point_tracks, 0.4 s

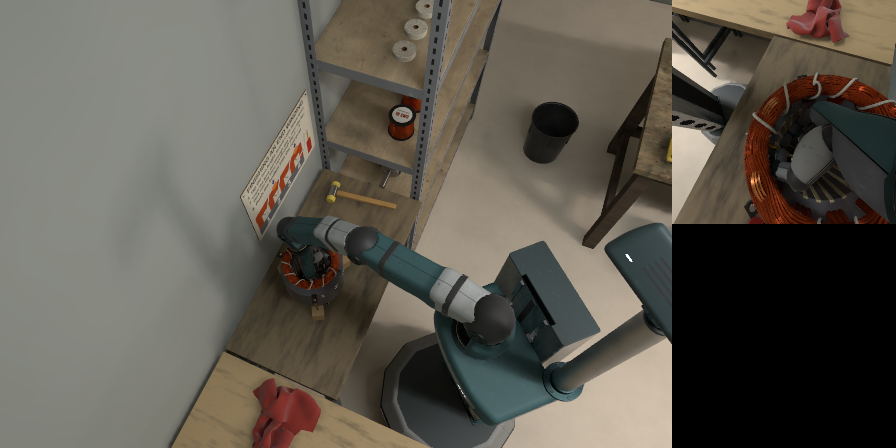R -25 142 1752, 70 8 71, -31 93 20, 0, tips 18 34 106, 19 54 108, 7 45 63. Base. Camera 2517, -6 -47 -88
0: (301.0, 264.8, 1.667)
1: (328.6, 262.7, 1.750)
2: (326.7, 268.3, 1.754)
3: (0.018, 0.034, 0.106)
4: (0.019, 0.054, 0.108)
5: (0.007, 0.045, 0.063)
base: (0.000, 0.000, 0.000)

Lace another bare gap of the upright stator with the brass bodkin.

0: (301.1, 264.7, 1.667)
1: (329.2, 261.2, 1.749)
2: (326.4, 269.7, 1.755)
3: (0.018, 0.027, 0.107)
4: (0.018, 0.062, 0.108)
5: (0.006, 0.045, 0.072)
